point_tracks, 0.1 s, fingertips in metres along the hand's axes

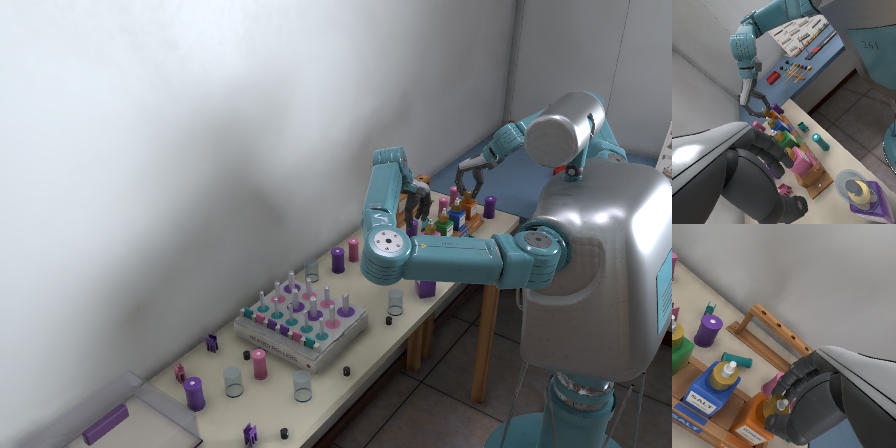R 399 -95 1847, 2 87 50, -72 -33 61, 19, tips 14 29 124, 24 63 125, 6 63 125. L 203 -11 1568, 2 86 50, -60 41 -68, 36, tips 15 -21 124, 24 -72 126, 6 -72 125. Base. Camera 1784, -2 -86 -50
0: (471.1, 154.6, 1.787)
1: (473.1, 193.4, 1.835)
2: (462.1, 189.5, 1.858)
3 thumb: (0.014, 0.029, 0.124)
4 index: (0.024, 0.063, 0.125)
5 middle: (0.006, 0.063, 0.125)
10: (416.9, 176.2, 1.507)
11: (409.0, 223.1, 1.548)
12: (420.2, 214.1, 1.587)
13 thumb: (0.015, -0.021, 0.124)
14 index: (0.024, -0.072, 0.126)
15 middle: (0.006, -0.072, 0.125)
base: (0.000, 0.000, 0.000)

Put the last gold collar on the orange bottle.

0: (471.0, 155.3, 1.787)
1: (469.5, 193.7, 1.838)
2: (465.6, 190.3, 1.858)
3 thumb: (0.018, 0.056, 0.114)
4 index: (0.022, 0.050, 0.120)
5 middle: (0.006, 0.051, 0.120)
10: (416.9, 176.3, 1.507)
11: (409.0, 223.2, 1.548)
12: (420.2, 214.2, 1.587)
